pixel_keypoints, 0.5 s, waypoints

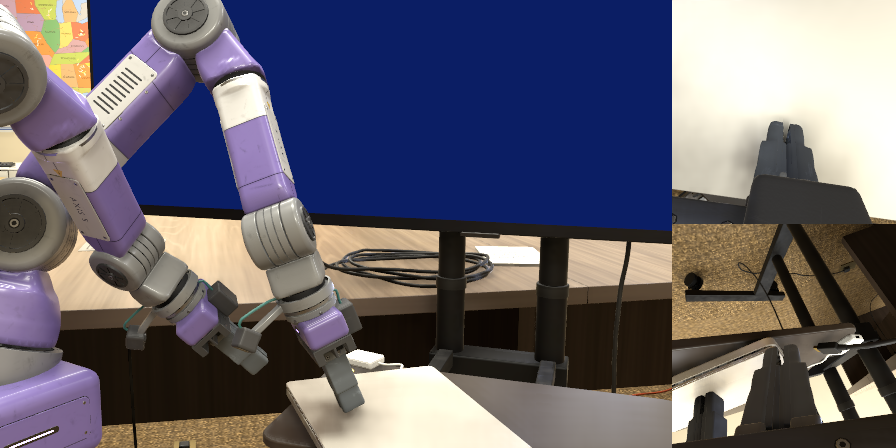R -110 182 954, 64 65 40, -21 -35 91, 3. L 16 212 872, 36 90 25, 29 14 -95, 4. Camera 1062, 0 -99 -14

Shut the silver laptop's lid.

R349612495416713476411676514 L475545479519690456503666501
